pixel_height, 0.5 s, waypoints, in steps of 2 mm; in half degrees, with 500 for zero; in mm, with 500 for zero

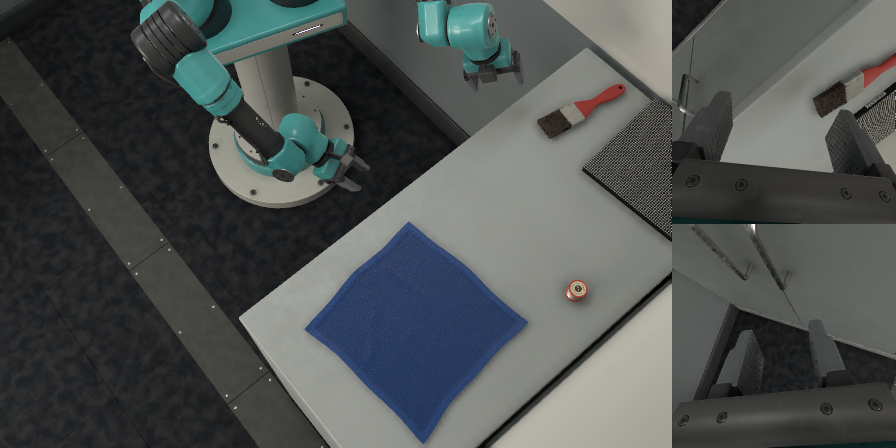R -34 1534 773, 72 65 -24, -40 9 -91, 45. L 277 1331 903, 38 92 -2, 92 -38 -10, 88. Camera 2350, -5 92 39, 100 6 0

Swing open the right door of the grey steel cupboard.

R383184396484500490500 L528072520557571476497
